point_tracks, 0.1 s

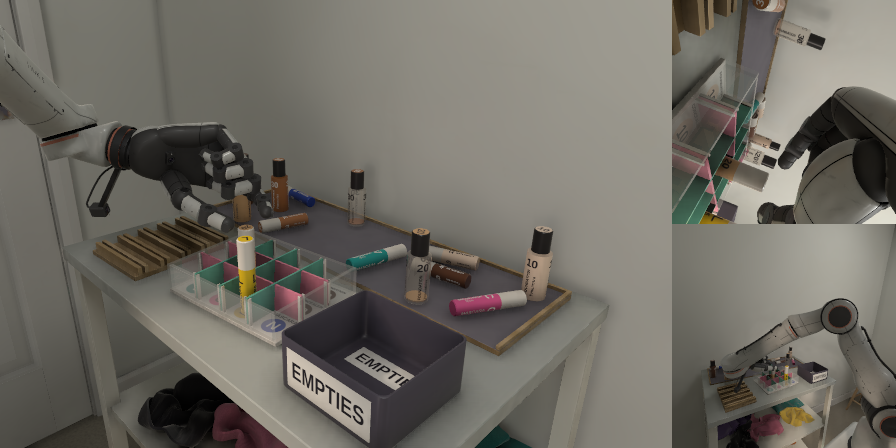R -131 -14 774, 66 56 -50, 72 -28 64, 27, tips 21 33 176, 22 100 178, 9 62 101, -14 58 88, -31 56 81. Base. Camera 1200, 1 -92 -38
0: (197.2, 170.5, 0.834)
1: (228.9, 218.0, 0.759)
2: (255.9, 209.1, 0.789)
3: (0.021, 0.033, 0.176)
4: (0.022, 0.100, 0.178)
5: (0.009, 0.062, 0.101)
6: (-0.014, 0.058, 0.088)
7: (-0.031, 0.056, 0.081)
base: (0.000, 0.000, 0.000)

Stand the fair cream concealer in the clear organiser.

0: (201.3, 146.6, 0.820)
1: (235.1, 193.4, 0.748)
2: (262.2, 184.9, 0.778)
3: (0.022, 0.033, 0.176)
4: (0.021, 0.100, 0.178)
5: (0.008, 0.062, 0.104)
6: (-0.014, 0.058, 0.091)
7: (-0.030, 0.055, 0.085)
